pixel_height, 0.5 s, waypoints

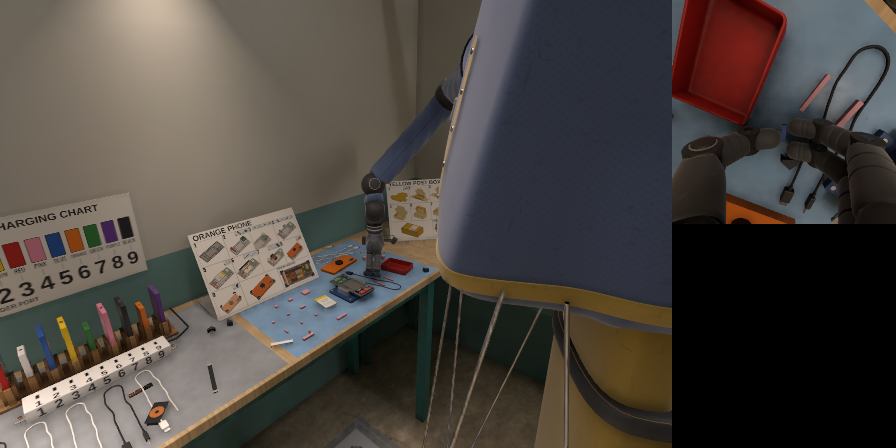R 124 668 1291, 0 100 0, -24 0 -97, 6, tips 0 -15 158, 15 14 160, -15 14 160. Base. Camera 676, -2 33 94, 100 5 0

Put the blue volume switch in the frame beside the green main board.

R374273003500500500494t500504500i500495500m500495500 B500500500
